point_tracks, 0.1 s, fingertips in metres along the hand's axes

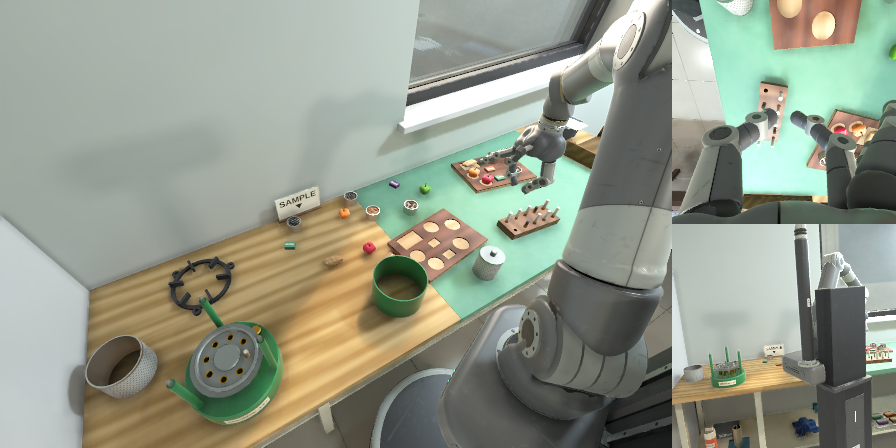R 543 -121 890, 3 70 72, -47 -62 62, 17, tips 0 -21 176, 30 124 157, 0 19 178, -30 125 157. Camera 767, -4 -69 -72
0: (539.0, 145.7, 0.804)
1: (525.9, 185.2, 0.878)
2: (515.1, 178.4, 0.901)
3 thumb: (0.000, -0.021, 0.176)
4 index: (0.030, 0.124, 0.157)
5 middle: (0.000, 0.019, 0.178)
6 ring: (-0.030, 0.125, 0.157)

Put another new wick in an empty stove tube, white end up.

0: (535.4, 161.0, 0.839)
1: (523.3, 197.7, 0.914)
2: (513.1, 190.9, 0.937)
3 thumb: (0.000, -0.022, 0.176)
5 middle: (0.000, 0.018, 0.178)
